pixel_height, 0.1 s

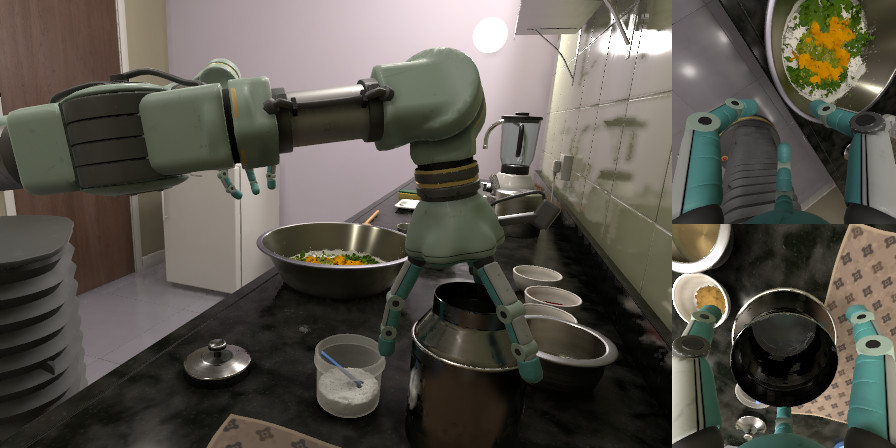R 143 215 421, 21 98 -1, -54 10 -83, 142, tips 0 -82 147, 71 41 147, -71 41 147. L -172 160 958, 32 94 -12, 88 -34 -32, 66, tips 0 41 147, 36 -21 147, -36 -20 146. Camera 341, 1 24 97, 100 -4 0

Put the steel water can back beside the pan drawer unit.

R453289173500500500500t500499500i500500500m500500500 L253187182500500500501t500500500i500500500m500500500
